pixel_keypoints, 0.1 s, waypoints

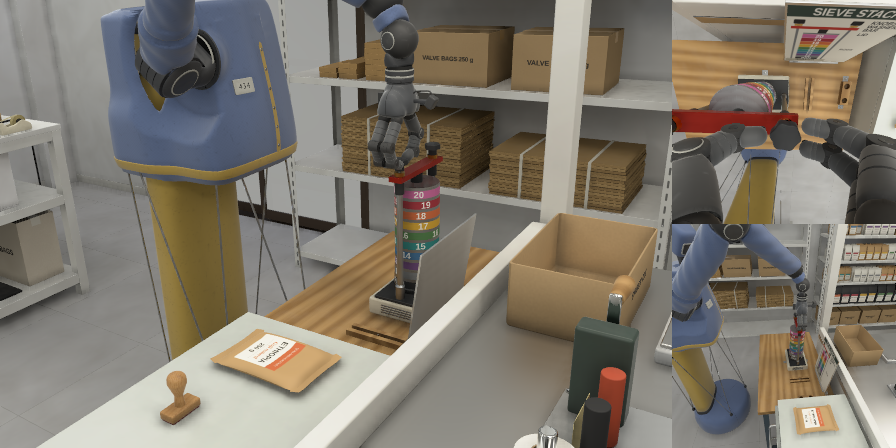R 137 -129 1492, 3 94 35, -58 30 -75, 39, tips 0 -31 158, 15 30 160, -15 30 160. Base. Camera 1556, -4 -93 -36

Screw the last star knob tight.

R561328500561405502563415499t500500500i500501500m500501500 B500500499
